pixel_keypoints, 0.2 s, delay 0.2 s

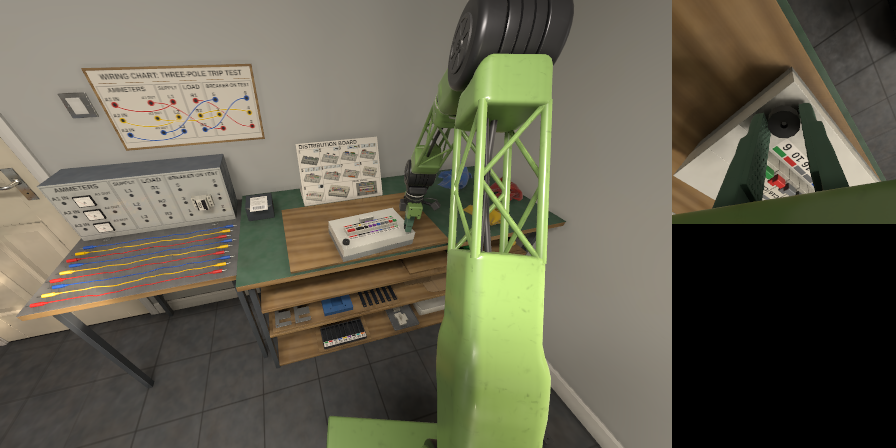R 283 18 970, 1 78 62, -9 62 -78, 29. Base. Head 3 38. Camera 694, 0 -78 -62

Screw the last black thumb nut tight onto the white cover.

R575466497569496502570511492 B500500500
